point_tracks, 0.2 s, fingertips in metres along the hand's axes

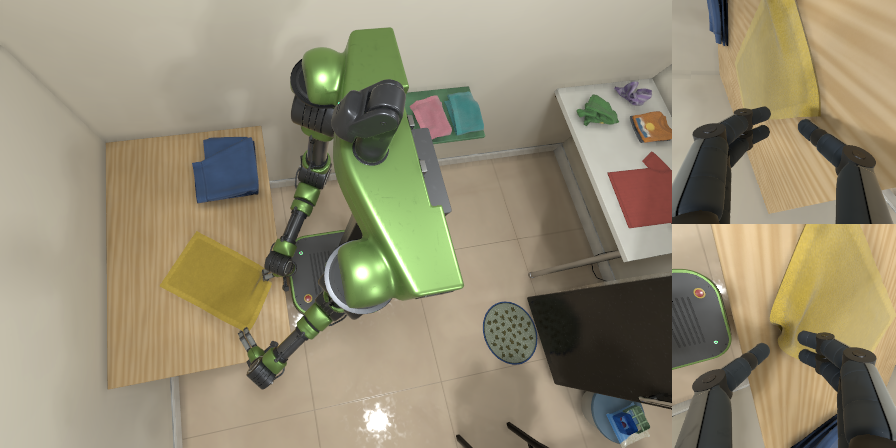R -256 208 1429, -52 33 78, -83 3 -56, 31, tips 0 -25 146, 12 23 146, -12 23 147. L -341 428 1355, -53 -48 70, 26 69 68, 30, tips 0 24 146, 12 -23 147, -12 -23 147. Base. Camera 1524, 9 -29 -95
0: (283.7, 267.6, 1.335)
1: (277.3, 273.9, 1.443)
2: (265.7, 275.3, 1.415)
3 thumb: (0.000, -0.025, 0.146)
4 index: (0.012, 0.023, 0.146)
5 middle: (-0.012, 0.023, 0.147)
10: (257.8, 358.1, 1.271)
11: (248.8, 337.6, 1.372)
12: (243.2, 331.4, 1.338)
13 thumb: (0.000, 0.024, 0.146)
14 index: (0.012, -0.023, 0.147)
15 middle: (-0.012, -0.023, 0.147)
base: (0.000, 0.000, 0.000)

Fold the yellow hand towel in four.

0: (278.6, 266.1, 1.325)
1: (275.5, 271.8, 1.440)
2: (258.4, 272.6, 1.402)
3 thumb: (0.000, -0.037, 0.145)
4 index: (0.012, 0.036, 0.146)
5 middle: (-0.012, 0.036, 0.147)
10: (258.5, 356.2, 1.266)
11: (249.9, 338.6, 1.374)
12: (240.6, 330.0, 1.326)
13 thumb: (0.000, 0.037, 0.146)
14 index: (0.012, -0.036, 0.147)
15 middle: (-0.012, -0.036, 0.147)
